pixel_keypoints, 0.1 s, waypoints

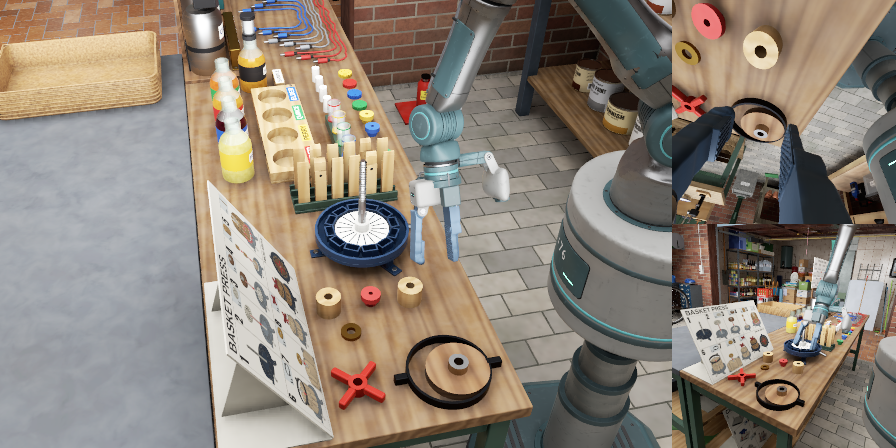R 215 57 1306, 13 97 19, 97 -17 18, 54. Camera 1034, -1 -76 -65

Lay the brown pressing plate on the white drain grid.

R609498465603599469636579480
